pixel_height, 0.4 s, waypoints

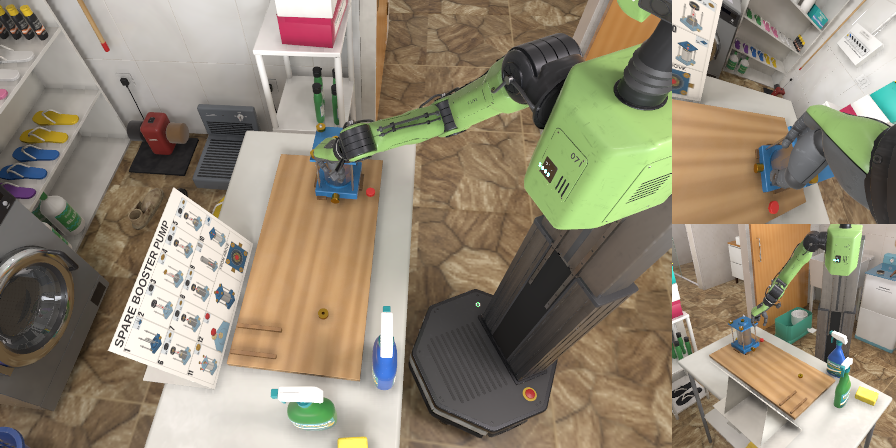R -71 937 758, 8 99 7, -72 1 70, 24, tips 15 20 124, 15 74 126, 6 43 74, -10 40 66. Base. Camera 1169, -6 84 54, 100 7 0

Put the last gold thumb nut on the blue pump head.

R323223146485449491501t500500500i500500500m500500500r500500499 B500500500
